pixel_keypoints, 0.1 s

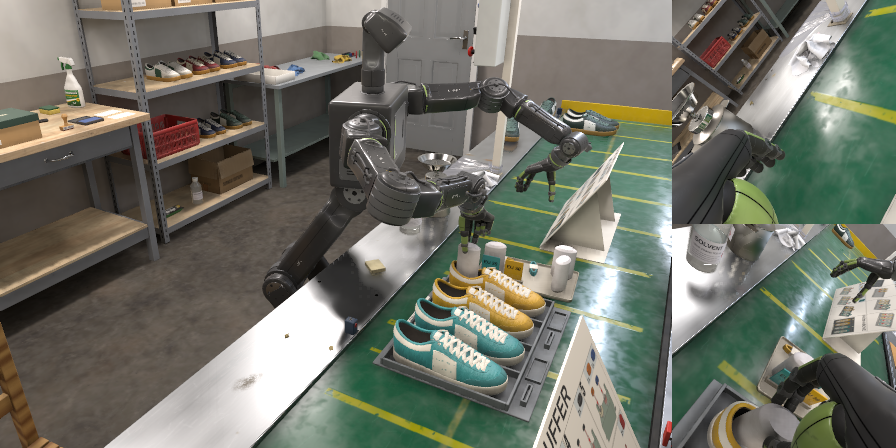R 351 56 1458, 0 92 38, 51 -33 80, 28, tips 15 24 124, 24 66 125, 7 68 125, -10 43 56, -22 42 51. L 667 -102 1814, -2 91 42, 55 36 -75, 94, tips 15 7 124, 21 -101 126, 4 -101 125, -13 -102 121, -28 -99 105. Base. Camera 837, -1 -90 -43

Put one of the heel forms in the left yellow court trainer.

R633482508627548512631541504t502516496i498492498m499493498r500500500l501499501 L705401500714461498684444502t500500500i500500500m500499500r500500501 B500500500
